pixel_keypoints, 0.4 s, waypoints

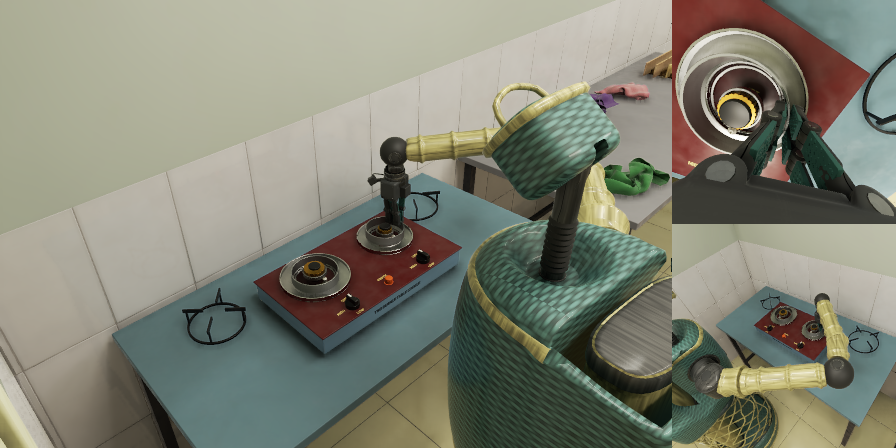R 185 -20 1734, 6 83 56, 61 -47 64, 7. Base. Camera 1080, -6 -83 -56

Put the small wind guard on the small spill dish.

R557443502556494504558490500 B500500500
